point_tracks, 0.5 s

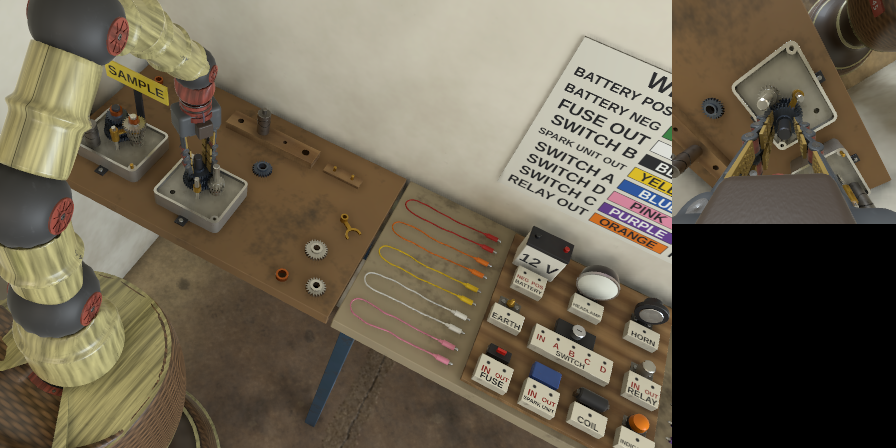R -309 -139 1356, -16 56 81, -84 36 -41, 33. Base. Camera 1169, 16 -56 -81
0: (195.8, 124.3, 1.259)
1: (208.4, 157.6, 1.367)
2: (186.5, 165.1, 1.345)
base: (0.000, 0.000, 0.000)

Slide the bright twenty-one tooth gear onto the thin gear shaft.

0: (196.7, 111.5, 1.224)
1: (209.6, 146.7, 1.333)
2: (187.0, 154.3, 1.311)
